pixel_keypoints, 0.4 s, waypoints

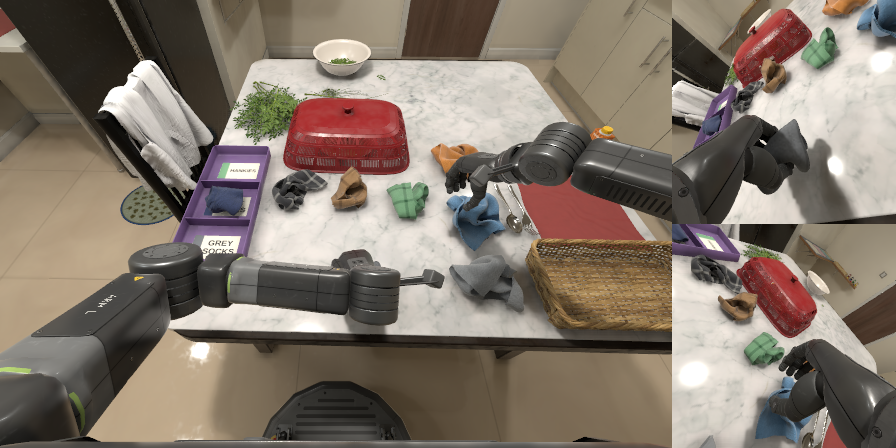R 272 -60 647, 0 60 80, -34 -75 56, 40, tips 15 20 124, 21 74 125, 4 74 125, -12 75 122, -28 77 109. L 50 130 629, 0 60 80, 17 78 -60, 11, tips 16 -38 122, 21 -63 125, 4 -65 125, -12 -62 122, -27 -63 109. Base. Head 0 52. Camera 644, 0 -60 -80

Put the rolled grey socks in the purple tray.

R643394501631474498614443503t500500500i500500500m500500500r500500500l500499500 L506518471505573480504561471t500499501i500502500m500501499r500501500l500501500 B500500500 E499499
